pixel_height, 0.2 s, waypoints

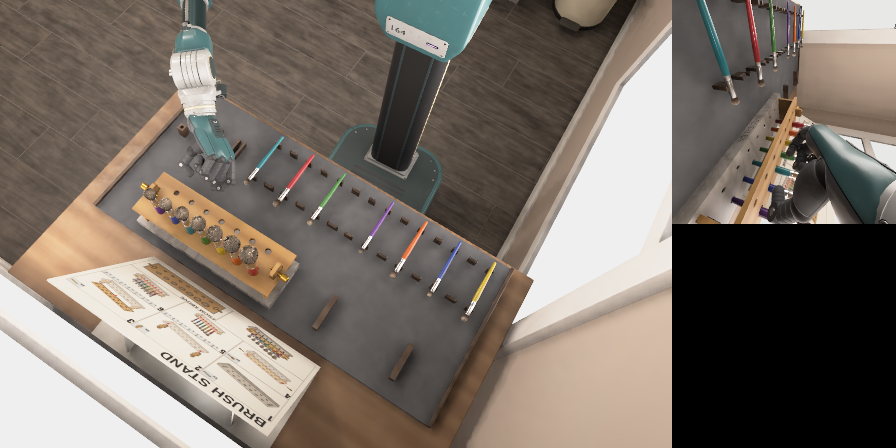R -219 964 472, -44 60 -66, 84 1 -55, 27, tips 16 16 108, 17 73 108, 6 44 74, -10 40 66, -21 39 60. Base. Camera 1083, 5 92 38, 100 -6 0

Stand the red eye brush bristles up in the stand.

R211185113515499488487t501510498i501493500m500500500l500500500 B500500500
